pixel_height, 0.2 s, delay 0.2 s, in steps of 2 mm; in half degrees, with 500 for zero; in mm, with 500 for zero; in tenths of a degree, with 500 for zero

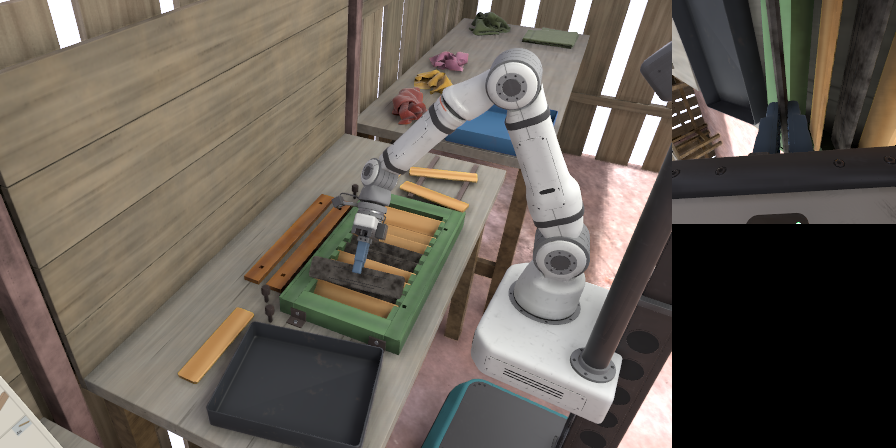R 66 815 958, -22 74 -63, 25 67 70, 7. Base. Camera 1733, 1 58 81, 100 -2 0

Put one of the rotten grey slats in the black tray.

R338295459501497500494
